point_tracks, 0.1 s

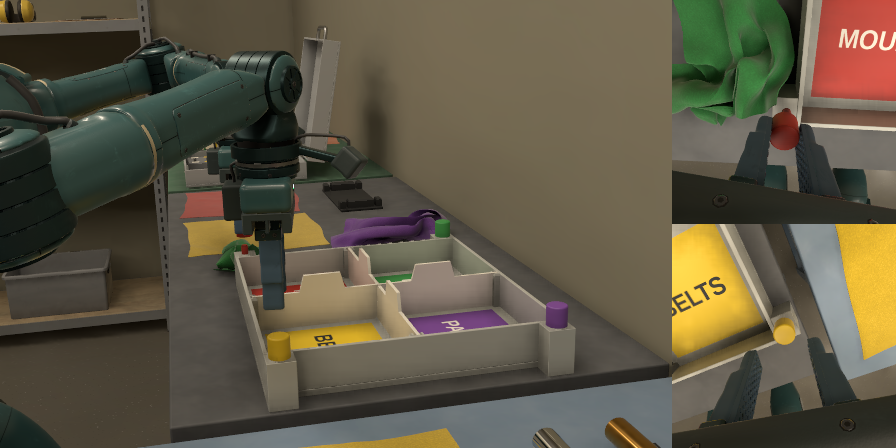R -63 66 825, 4 97 25, 2 25 -97, 42. L -140 -2 1205, 2 97 26, 3 26 -97, 22. Base. Camera 401, -4 -97 -25
0: (267.0, 172.9, 0.794)
1: (275.2, 278.2, 0.855)
2: (272.3, 298.1, 0.795)
10: (237.0, 142.4, 1.174)
11: (240.2, 225.4, 1.185)
12: (242.7, 218.2, 1.226)
base: (0.000, 0.000, 0.000)

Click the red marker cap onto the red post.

0: (266.9, 172.8, 0.794)
1: (275.2, 278.1, 0.855)
2: (272.2, 298.0, 0.795)
10: (237.2, 149.4, 1.175)
11: (241.1, 230.3, 1.196)
12: (242.2, 226.8, 1.215)
